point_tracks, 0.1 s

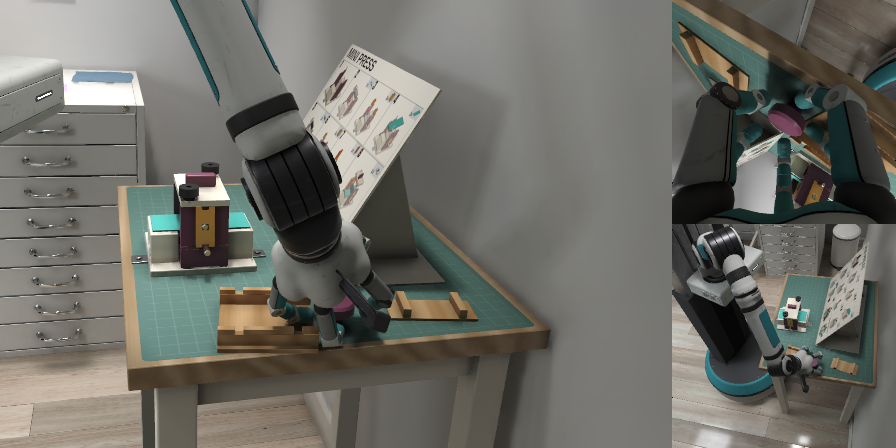R -1 90 832, 15 51 85, -95 -18 27, 56, tips 0 -36 147, 32 -11 146, 21 29 147, -21 29 147, -34 -11 147. Base. Camera 411, 7 -93 -35
0: (316.4, 251.6, 0.731)
1: (365.3, 307.4, 0.822)
2: (303.6, 294.0, 0.843)
3: (0.000, -0.036, 0.147)
4: (0.032, -0.011, 0.146)
5: (0.021, 0.029, 0.147)
6: (-0.021, 0.029, 0.147)
7: (-0.034, -0.011, 0.147)
base: (0.000, 0.000, 0.000)

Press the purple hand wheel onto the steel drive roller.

0: (316.1, 253.5, 0.731)
1: (360.2, 307.9, 0.824)
2: (307.9, 296.5, 0.842)
3: (0.000, -0.028, 0.147)
4: (0.029, -0.009, 0.147)
5: (0.017, 0.023, 0.147)
6: (-0.017, 0.023, 0.147)
7: (-0.027, -0.009, 0.147)
